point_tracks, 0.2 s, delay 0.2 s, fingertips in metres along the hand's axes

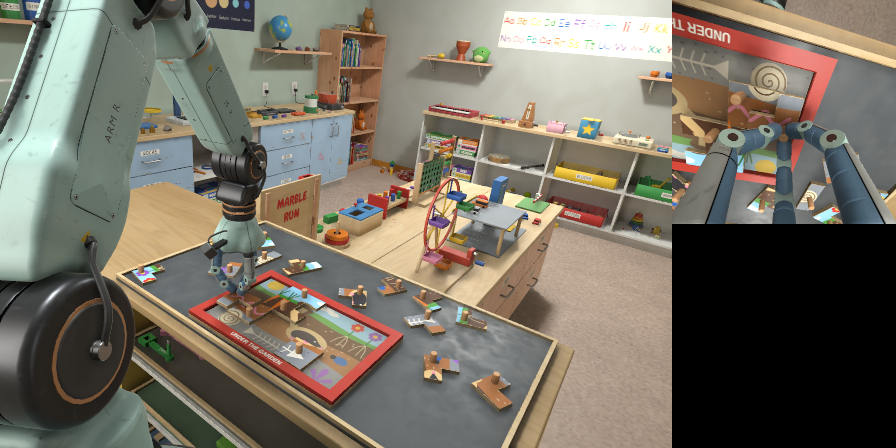R -189 121 860, -9 92 39, -60 -36 72, 6, tips 0 -11 145, 9 5 145, -10 6 145. Base. Camera 511, 8 -92 -39
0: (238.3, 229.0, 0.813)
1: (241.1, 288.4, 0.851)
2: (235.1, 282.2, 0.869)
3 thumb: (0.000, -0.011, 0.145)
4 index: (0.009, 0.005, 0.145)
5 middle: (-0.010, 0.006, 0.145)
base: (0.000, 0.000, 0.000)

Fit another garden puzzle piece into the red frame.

0: (239.9, 229.5, 0.817)
1: (241.3, 287.8, 0.857)
2: (237.0, 283.0, 0.871)
3 thumb: (0.000, 0.000, 0.140)
4 index: (-0.005, -0.003, 0.137)
5 middle: (0.003, -0.002, 0.137)
